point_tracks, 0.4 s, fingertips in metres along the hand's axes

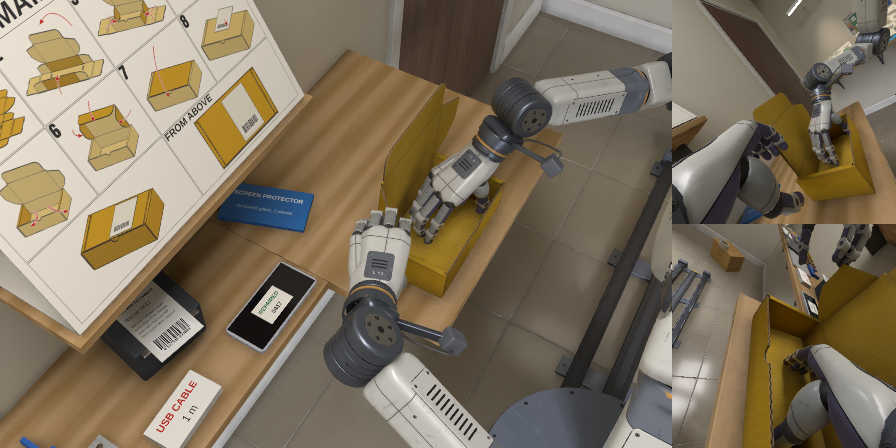R 196 -4 1232, -2 62 79, -85 40 -34, 96, tips 16 -10 123, 21 103 125, 4 103 125, -13 104 121, -27 101 104. L 81 45 1031, 11 3 99, -14 99 -2, 60, tips 15 -9 124, 21 -85 125, 4 -84 125, -12 -84 122, -27 -87 109. Base. Camera 1809, 0 -61 -79
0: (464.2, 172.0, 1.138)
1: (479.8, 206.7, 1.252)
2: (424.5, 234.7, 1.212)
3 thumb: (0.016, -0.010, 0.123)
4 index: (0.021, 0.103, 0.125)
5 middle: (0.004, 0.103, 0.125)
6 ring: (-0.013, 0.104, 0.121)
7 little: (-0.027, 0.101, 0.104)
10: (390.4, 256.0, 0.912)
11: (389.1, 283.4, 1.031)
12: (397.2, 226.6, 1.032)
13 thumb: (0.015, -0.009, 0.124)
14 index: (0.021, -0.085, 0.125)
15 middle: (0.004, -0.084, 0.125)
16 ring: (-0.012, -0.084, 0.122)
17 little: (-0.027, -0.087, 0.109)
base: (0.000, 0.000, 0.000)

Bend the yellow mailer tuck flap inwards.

0: (463.6, 176.6, 1.148)
1: (477.2, 211.9, 1.259)
2: (428.3, 236.9, 1.225)
3 thumb: (0.018, -0.005, 0.123)
5 middle: (0.003, 0.099, 0.126)
7 little: (-0.028, 0.102, 0.103)
10: (390.9, 236.6, 0.882)
11: (389.6, 267.4, 1.000)
12: (397.9, 208.6, 1.002)
14 index: (0.022, -0.084, 0.125)
15 middle: (0.004, -0.085, 0.125)
